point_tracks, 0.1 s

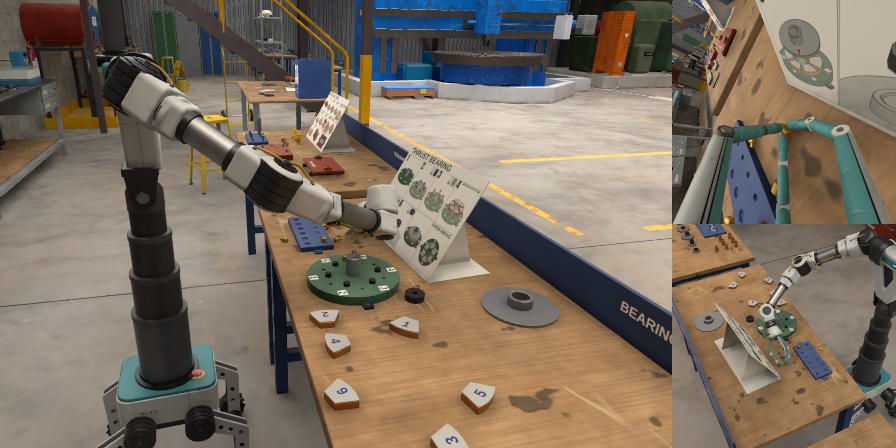R 60 19 1566, -21 28 94, 17 95 -24, 11, tips 0 -9 198, 13 6 199, -11 5 199. Base. Camera 1434, 1 -93 -37
0: (364.1, 218.2, 1.454)
1: (353.0, 224.4, 1.570)
2: (354.8, 233.8, 1.563)
3: (0.000, -0.009, 0.198)
4: (0.013, 0.006, 0.199)
5: (-0.011, 0.005, 0.199)
base: (0.000, 0.000, 0.000)

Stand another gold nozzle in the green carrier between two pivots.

0: (362.7, 205.6, 1.414)
1: (354.4, 218.6, 1.527)
2: (357.2, 224.2, 1.521)
3: (0.000, -0.005, 0.197)
4: (0.002, 0.001, 0.195)
5: (-0.001, 0.001, 0.195)
